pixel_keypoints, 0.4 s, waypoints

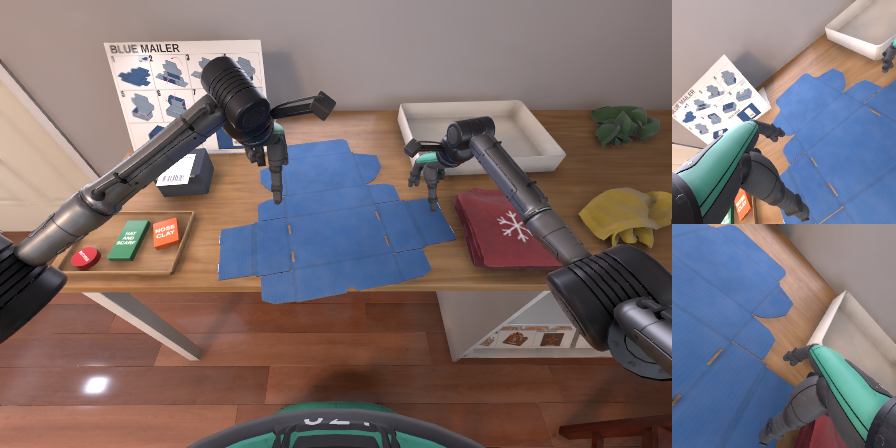R 219 -76 734, 4 78 62, -18 -61 77, 96, tips 15 -12 123, 24 105 124, 6 106 125, -10 40 66, -21 39 60. L -107 -88 550, 1 70 71, 9 71 -70, 96, tips 15 12 123, 24 -105 124, 6 -106 125, -10 -40 66, -21 -39 60. Base. Head 0 49. Camera 586, 0 -61 -79

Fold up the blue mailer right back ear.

R592390507594476507576439506t500500500i500500500m500500500r500500500l500500500 L384375627397482596403435594t500500500i499500500r500500500l500500500 B500500500 E500499
